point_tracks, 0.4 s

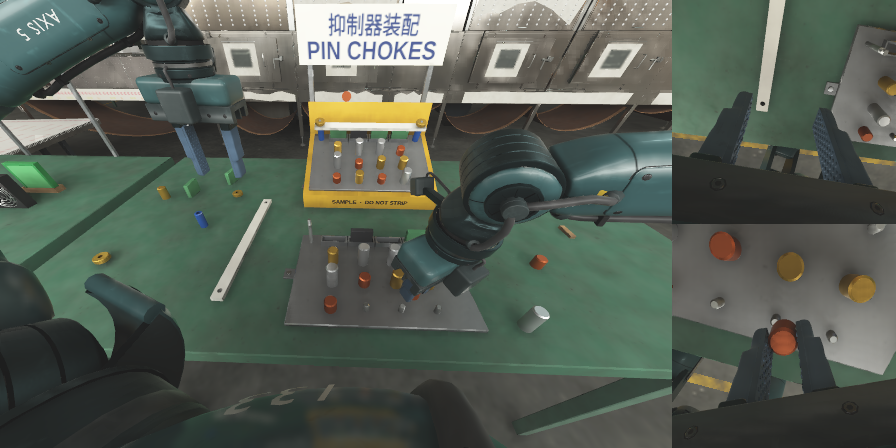R 121 98 341, -8 65 75, 89 -29 35, 21. L -182 -90 353, -1 76 65, 99 8 -7, 51. Base. Head 23 40. Camera 1217, 0 -77 -64
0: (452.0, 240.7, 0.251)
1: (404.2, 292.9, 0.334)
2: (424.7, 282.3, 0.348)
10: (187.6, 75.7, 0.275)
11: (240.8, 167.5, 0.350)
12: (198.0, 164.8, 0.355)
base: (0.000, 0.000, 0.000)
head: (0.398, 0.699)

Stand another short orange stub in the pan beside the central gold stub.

0: (438.7, 255.6, 0.263)
1: (400.8, 299.8, 0.349)
2: (410.5, 294.4, 0.357)
10: (187.6, 75.8, 0.275)
11: (240.8, 167.5, 0.350)
12: (198.0, 164.9, 0.356)
